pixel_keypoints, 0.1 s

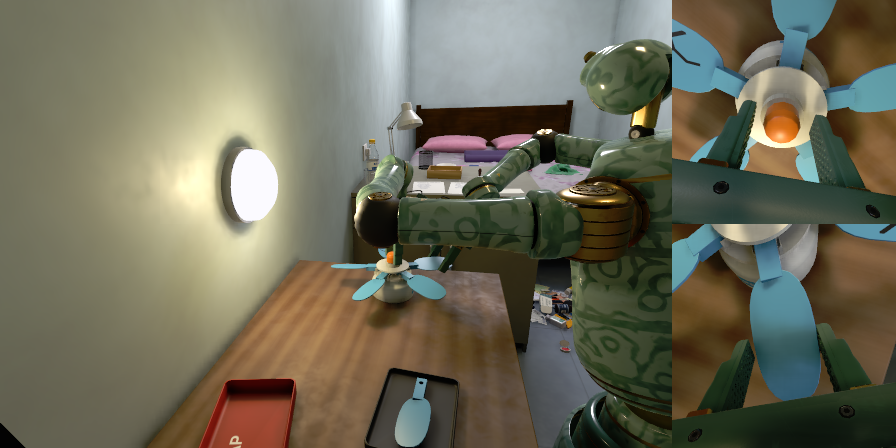R 265 101 1069, -49 86 14, -26 -30 92, 55. L 145 79 1026, 4 94 33, 23 32 -92, 48. Base. Camera 1317, -5 -94 -34

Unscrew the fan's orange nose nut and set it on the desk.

R624498500 L556478500554553501558537500 B500500500
